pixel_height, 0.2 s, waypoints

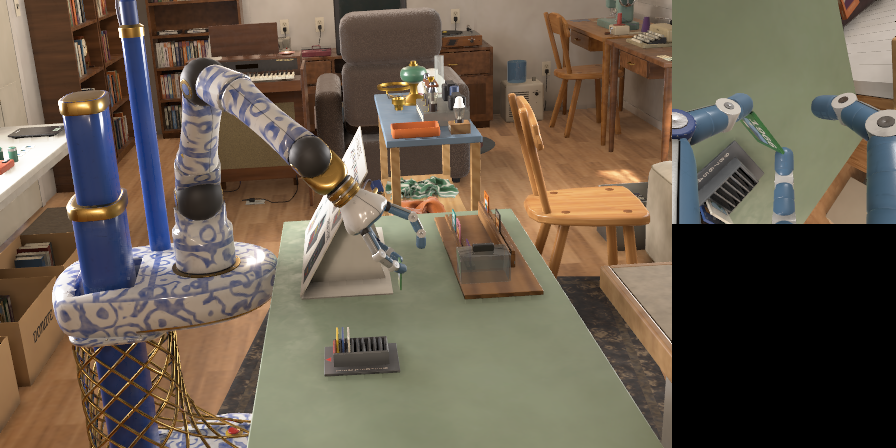R 92 572 1485, 65 76 -8, 41 -43 -80, 55, tips 0 -37 147, 29 17 146, -31 18 147. Base. Camera 721, -2 32 95, 100 6 0

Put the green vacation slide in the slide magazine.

R387266143498501497498t500501500i500500500m501498500 B500500500
